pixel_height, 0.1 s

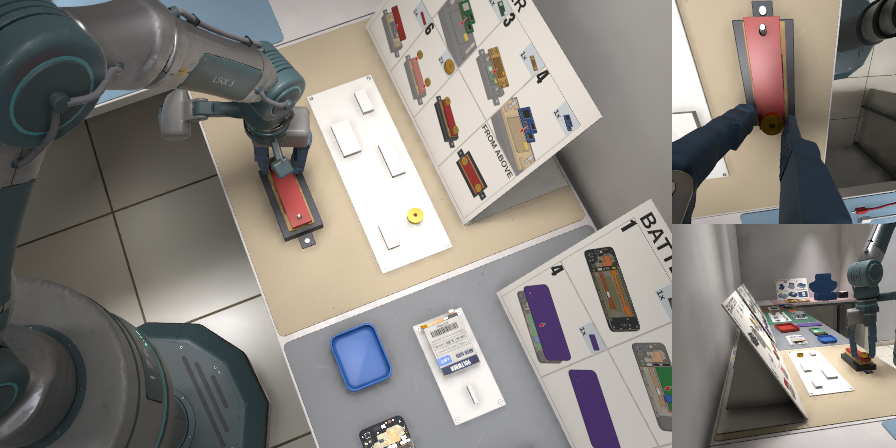R -129 978 455, -10 99 0, -99 -10 -3, 35. Camera 1033, -2 94 34, 100 2 0

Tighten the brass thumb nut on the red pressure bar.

R269166054499443501500
